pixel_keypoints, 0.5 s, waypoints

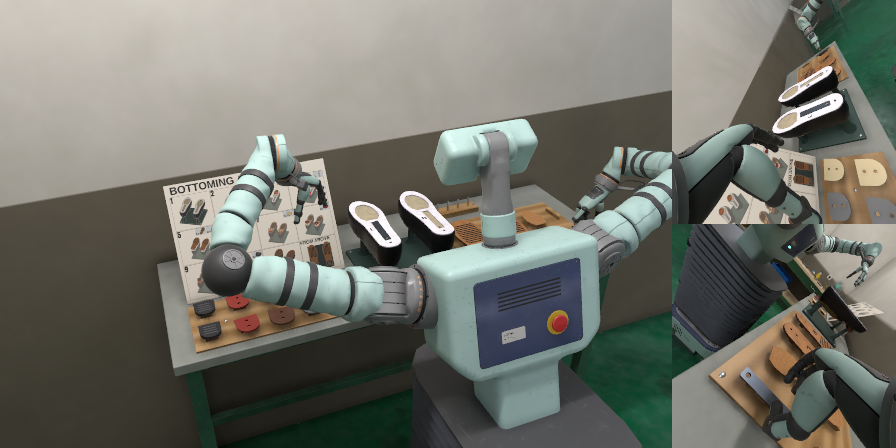R 701 6 1661, 3 86 51, -94 20 -27, 15, tips 13 20 91, 14 59 92, 5 36 62. L -59 -31 1359, 4 86 51, -58 43 -69, 81, tips 13 10 103, 18 -89 104, 3 -90 105. Base. Camera 913, -4 -86 -51

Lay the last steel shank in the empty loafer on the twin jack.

R753458508751512508738517507t500500500i500500500m500500500 L470408500t500500500i500500500m500500500 B500500500
